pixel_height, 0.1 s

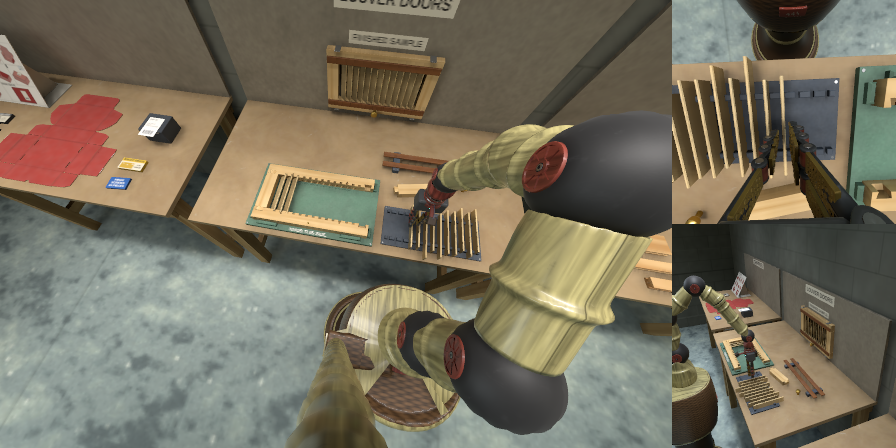R 303 777 357, 0 100 0, -98 0 18, 16. Base. Head 11 66. Camera 847, 0 91 41, 100 0 0

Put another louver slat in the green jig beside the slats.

R414220067 B500500500
